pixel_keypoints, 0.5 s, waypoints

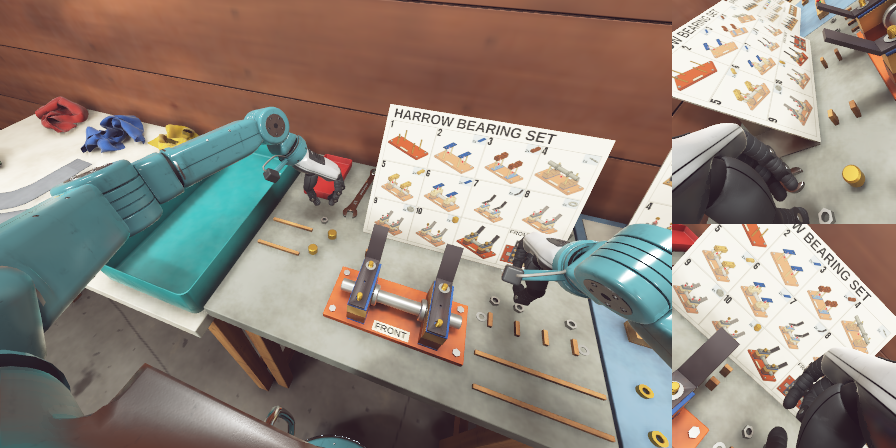R 296 96 476, 0 66 75, 35 -70 62, 12, tips 17 28 106, 17 66 108, 6 44 74. L -28 -58 698, -1 66 75, -98 13 -12, 18, tips 15 -30 124, 21 -63 126, 4 -63 126. Base. Camera 563, 0 -66 -75

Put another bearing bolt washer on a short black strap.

R668598765641652722642627719t500499500i500501500m501500501 L486401500t500500500i500500499m500500499
